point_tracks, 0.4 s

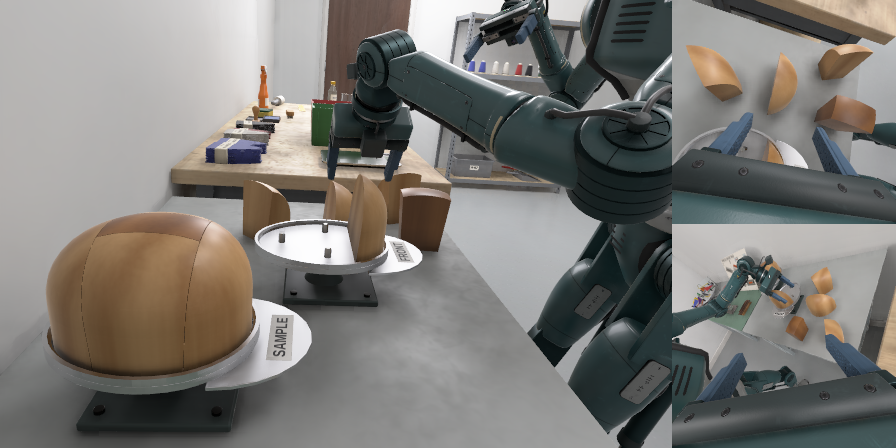R 328 -369 940, -52 72 -45, -63 3 77, 110. L 40 -86 737, -12 58 80, 99 2 13, 84. Base. Camera 326, 7 -94 -34
0: (512.4, 15.9, 0.995)
1: (522.5, 34.7, 0.890)
2: (465.9, 55.6, 0.991)
10: (372.9, 113.2, 0.641)
11: (390.4, 171.6, 0.744)
12: (327.8, 169.4, 0.731)
base: (0.000, 0.000, 0.000)

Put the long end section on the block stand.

0: (512.4, 15.9, 0.995)
1: (522.6, 34.7, 0.890)
2: (465.9, 55.6, 0.991)
10: (365.5, 117.3, 0.704)
11: (382.2, 173.5, 0.805)
12: (322.8, 171.3, 0.788)
